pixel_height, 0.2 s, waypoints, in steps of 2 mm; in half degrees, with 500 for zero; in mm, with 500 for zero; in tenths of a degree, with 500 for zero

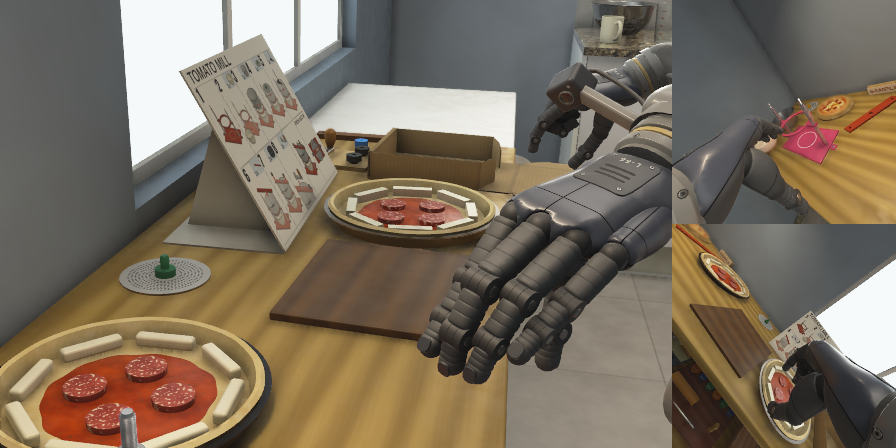R 313 297 1106, -38 91 15, -92 -36 -13, 33, tips 15 14 125, 15 80 125, 6 44 74, -10 40 66, -21 39 60. L 102 237 430, -37 91 -17, 69 39 61, 96, tips 15 12 123, 21 -106 124, 4 -106 125, -13 -107 122, -28 -104 102. Base. Camera 1322, 1 35 94, 100 -2 0

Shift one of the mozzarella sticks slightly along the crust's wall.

done
